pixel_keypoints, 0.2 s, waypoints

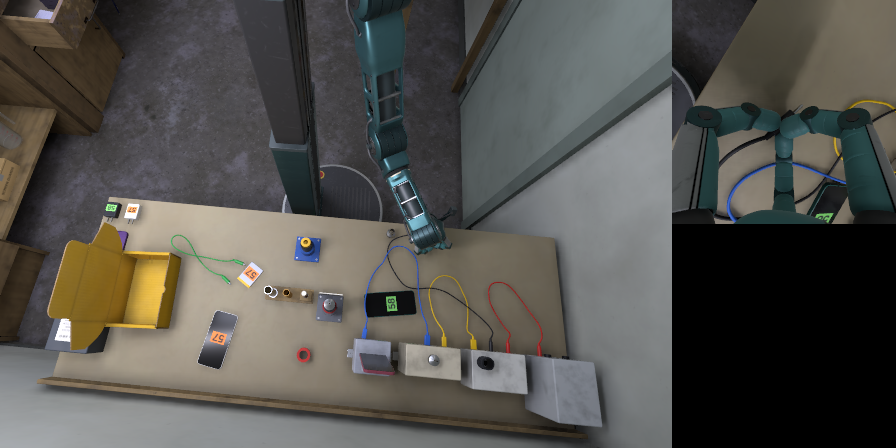R 318 72 1081, 38 46 80, 2 87 -50, 4, tips 0 -13 137, 4 3 132, -12 7 137. Base. Camera 1072, 1 -30 -95

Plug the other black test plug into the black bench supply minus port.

R590507500596528498597534502t500507495i500500502m510494492 B519500500
